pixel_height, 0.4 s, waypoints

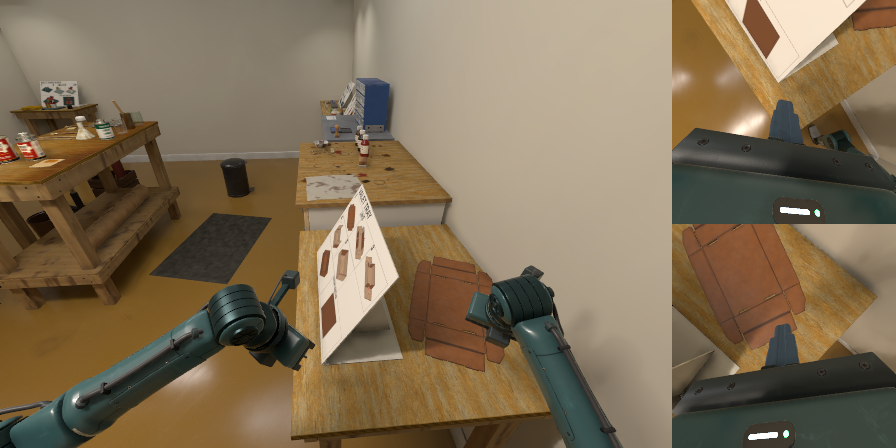R 320 491 372, 27 87 41, 84 0 -54, 0. L -65 479 327, 31 88 37, 76 0 -65, 0. Base. Head 8 32. Camera 631, 0 53 85, 100 0 0

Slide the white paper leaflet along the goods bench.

R492329141 L300346152500500500501 B522447562
